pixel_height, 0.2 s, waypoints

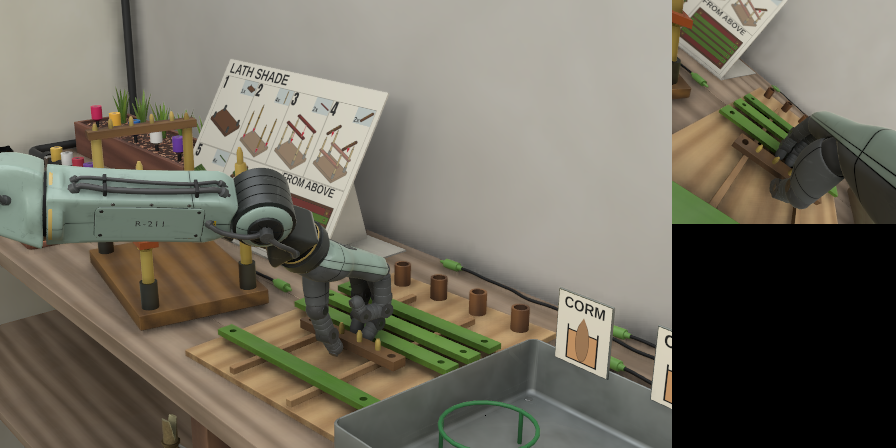R 11 548 1140, 10 99 8, 73 -13 68, 30, tips 19 32 148, 31 81 150, 9 81 150, -13 48 80. Base. Camera 585, 0 33 94, 100 1 0

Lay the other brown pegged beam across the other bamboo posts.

R347334037501500501486t501506500i500489499m500492500r500500499 B499500500
